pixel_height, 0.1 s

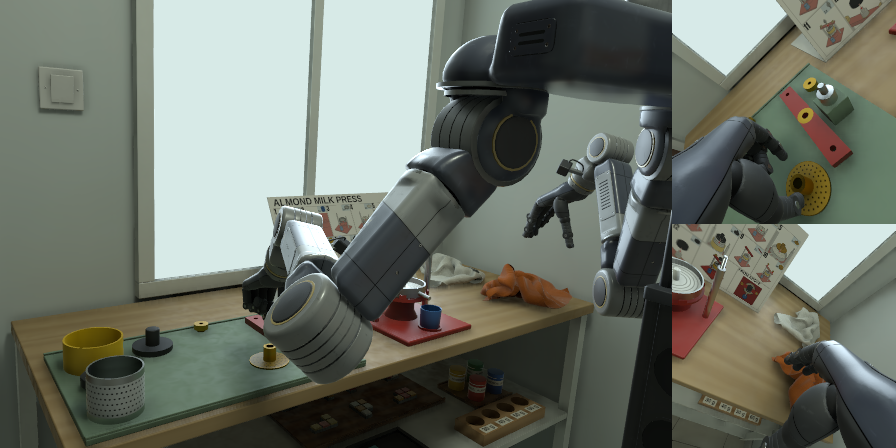R 503 229 1231, 0 100 0, -49 0 87, 96, tips 15 -12 123, 21 106 124, 4 106 125, -13 107 122, -28 104 102. L -95 375 959, 0 100 0, 50 0 -87, 26, tips 15 -18 124, 15 -75 126, 7 -44 74, -10 -40 66, -21 -39 59. Base. Camera 452, 1 18 98, 100 -6 0

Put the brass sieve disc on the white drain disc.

R547237222 L269332067500500500499t500500500i500500500m500500500r500500500l500500500 B500500500
